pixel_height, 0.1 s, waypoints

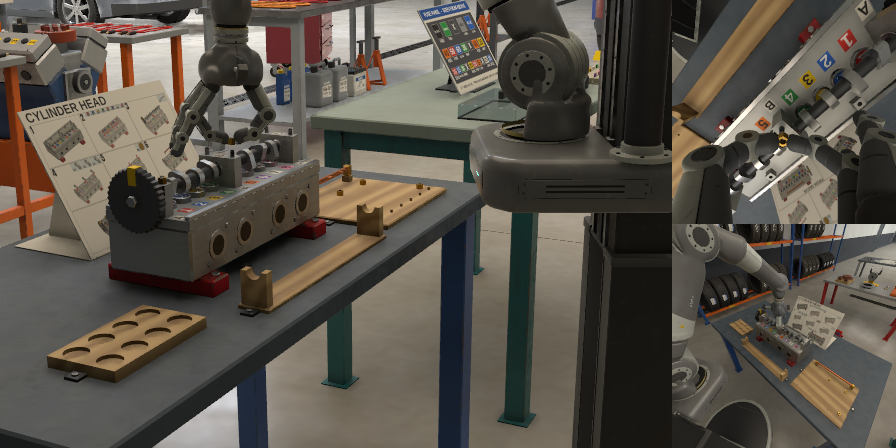R -193 396 1843, -5 100 -1, -97 -5 -25, 8, tips 0 -18 157, 30 98 175, 0 13 159, -30 94 176. Base. Camera 614, 0 29 96, 100 1 0

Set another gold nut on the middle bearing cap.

R230141217500500500492t500504498i500500500m500493497 B500500500
